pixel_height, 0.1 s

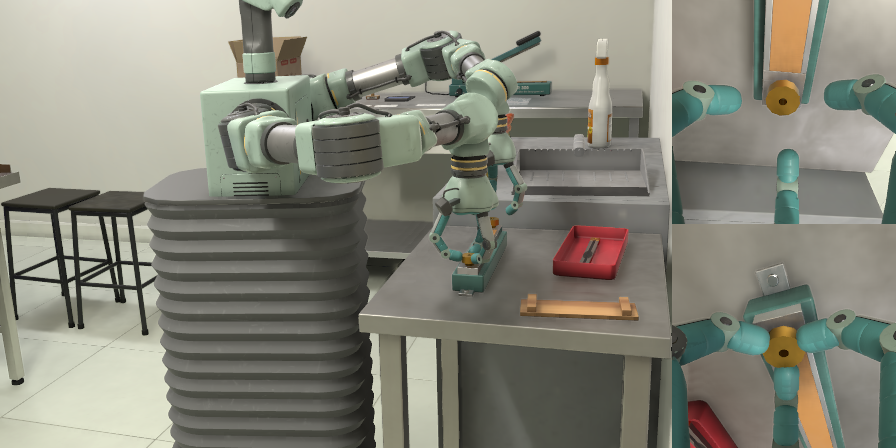R 205 433 1333, 0 100 0, -42 0 91, 22, tips 0 -19 131, 18 8 132, -14 10 132. L 284 401 1562, 0 100 0, -96 0 -28, 62, tips 0 38 141, 31 -23 142, -36 -17 143. Base. Camera 483, -1 26 97, 100 5 0

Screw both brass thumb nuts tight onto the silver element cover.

R468259050500533500485t500518487i474488478m522484478 L482182125500484500509t500504505i506500504m498496504 B500500500
